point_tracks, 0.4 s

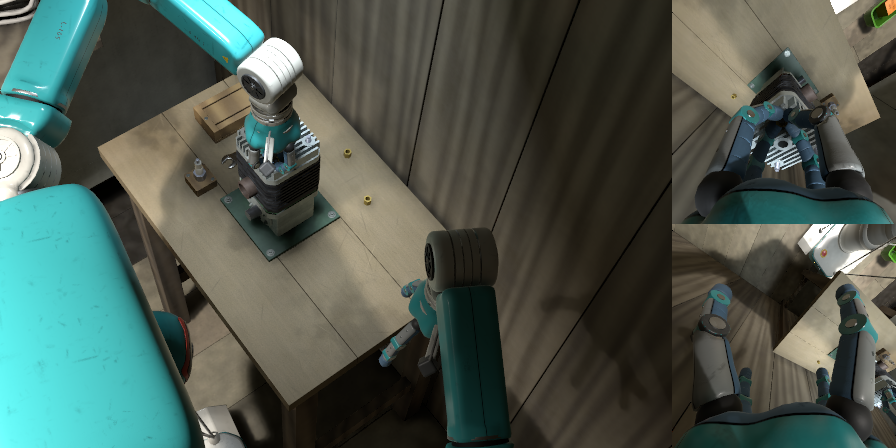R 129 146 1172, -4 50 86, -45 -78 43, 126, tips 0 -73 123, 72 0 123, 0 72 123, -72 0 123. L -97 -98 1402, -3 51 86, -74 57 -37, 7, tips 0 7 120, 10 0 121, 0 -13 122, -10 0 122. Base. Camera 1399, 4 -50 -86
0: (447.3, 295.3, 1.068)
1: (462.5, 383.2, 1.140)
2: (406.3, 289.8, 1.204)
3: (0.000, -0.073, 0.123)
4: (0.072, 0.000, 0.123)
5: (0.000, 0.072, 0.123)
6: (-0.072, 0.000, 0.123)
10: (271.1, 112.8, 1.298)
11: (266.5, 164.9, 1.397)
12: (279.6, 155.6, 1.406)
13: (0.000, 0.007, 0.120)
14: (0.010, 0.000, 0.121)
15: (0.000, -0.013, 0.122)
16: (-0.010, 0.000, 0.122)
base: (0.000, 0.000, 0.000)

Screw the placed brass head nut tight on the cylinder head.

0: (447.3, 295.1, 1.068)
1: (462.5, 383.1, 1.140)
2: (406.3, 289.6, 1.203)
10: (271.7, 107.6, 1.290)
11: (265.0, 162.0, 1.386)
12: (282.0, 149.5, 1.399)
13: (0.000, 0.013, 0.120)
14: (0.014, 0.000, 0.121)
15: (0.000, -0.017, 0.122)
16: (-0.015, 0.000, 0.121)
